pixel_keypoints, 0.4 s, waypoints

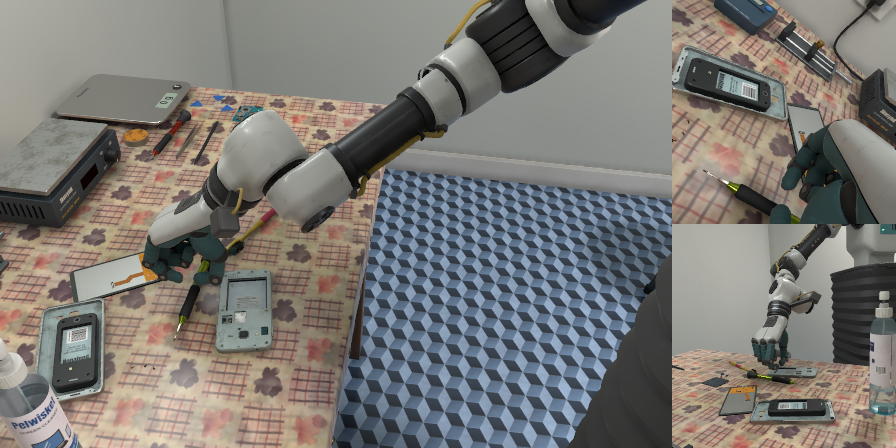R -189 76 745, -3 81 59, -99 -10 8, 6, tips 17 30 106, 18 58 107, 6 43 73, -10 40 65, -21 39 59. Camera 577, 1 -76 -65

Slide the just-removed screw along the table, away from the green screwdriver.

R328506470354615482338612482t500503501i500503501m500501501r499500501l500500501
